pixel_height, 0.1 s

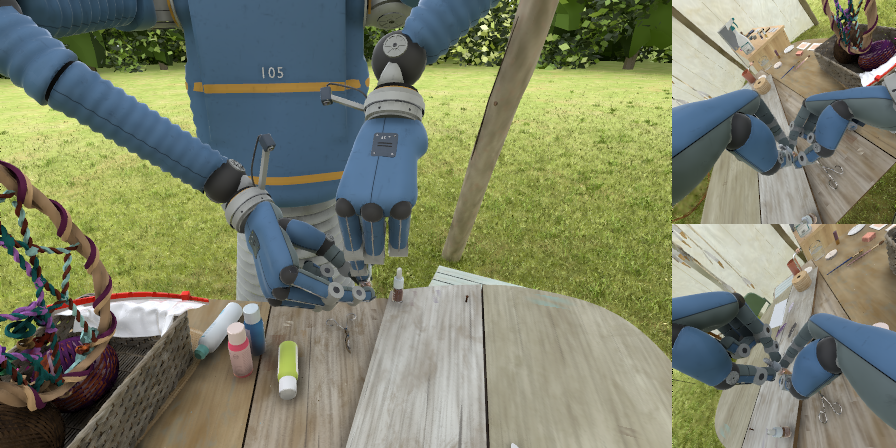R 35 368 503, 92 40 -1, -13 28 -95, 0, tips 19 60 195, 32 97 200, 11 72 102, -18 68 91. L 42 322 495, 3 100 5, 24 -6 97, 1, tips 27 -55 198, 30 -92 200, 11 -72 101, -19 -68 90. Camera 491, -1 46 89, 100 2 0

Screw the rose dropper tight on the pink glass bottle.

R360281124500500500500t512527491i503468487m500500500r500500500 L365261170500548504499t504468488i506532487m500500500r500500500
